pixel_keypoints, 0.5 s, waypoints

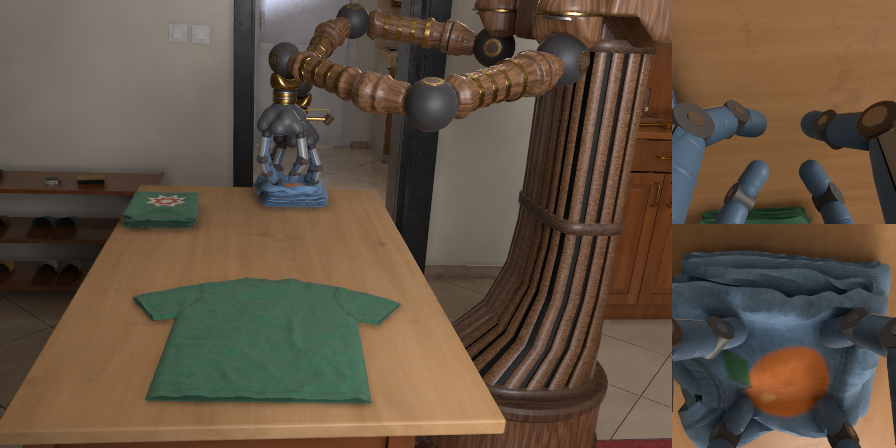R -118 -125 1953, -5 94 33, 77 24 -59, 89, tips 0 -54 178, 52 0 178, -1 54 178, -54 0 178. L -134 -125 1704, -5 94 32, 74 25 -62, 47, tips 0 33 179, 33 0 179, 0 -33 179, -33 0 179. Base. Camera 584, 5 -94 -33

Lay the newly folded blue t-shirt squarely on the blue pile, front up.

R460374500448430497470439504t500513496i481500495m500479494r520500494 L447354500455429501438421499i500500500m500500500r500500500 B500500500
